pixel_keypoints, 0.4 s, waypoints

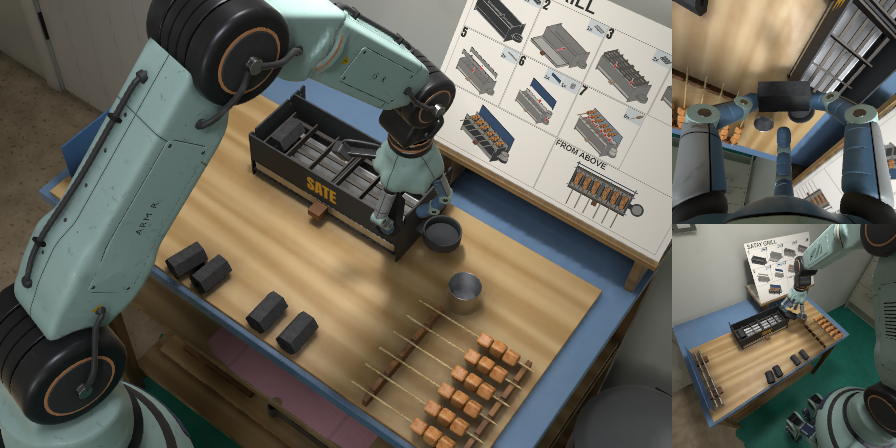R 97 -22 1365, 0 57 82, 62 -65 44, 51, tips 0 -38 146, 33 19 146, -22 12 143. Base. Camera 1242, 0 -60 -80

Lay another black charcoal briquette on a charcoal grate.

R579362517560454521590428510t500510498i492488497m500500500
